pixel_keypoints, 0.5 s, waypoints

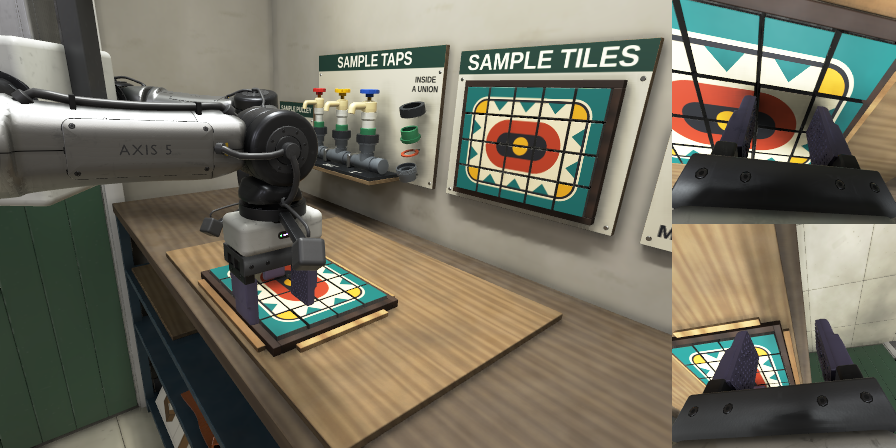R -69 85 458, -2 95 32, -80 18 -57, 60. L -127 72 719, -2 95 32, -59 -27 76, 54. Base. Camera 352, 2 -95 -32

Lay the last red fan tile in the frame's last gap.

R436458501 L406406559401491558420509554 B500500500
